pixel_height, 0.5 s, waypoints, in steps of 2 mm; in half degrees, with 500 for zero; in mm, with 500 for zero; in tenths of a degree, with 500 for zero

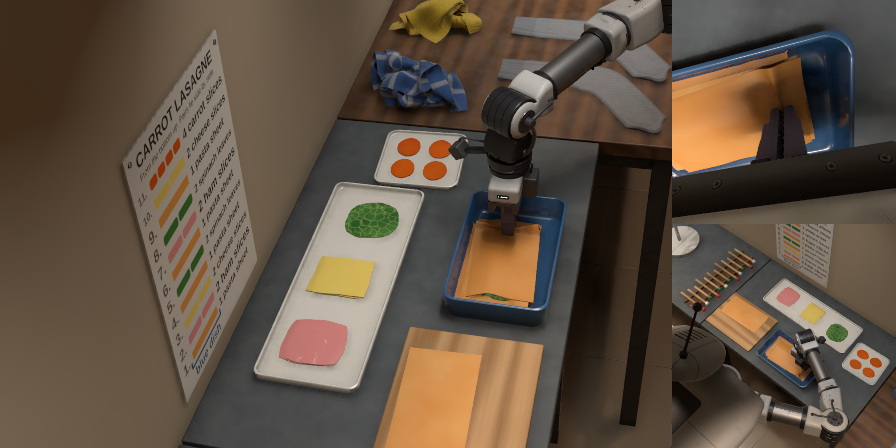R 181 1152 1334, 2 100 1, 28 -2 96, 3. Base. Camera 1980, -6 64 76, 100 9 0

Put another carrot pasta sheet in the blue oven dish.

R508225413500500500531
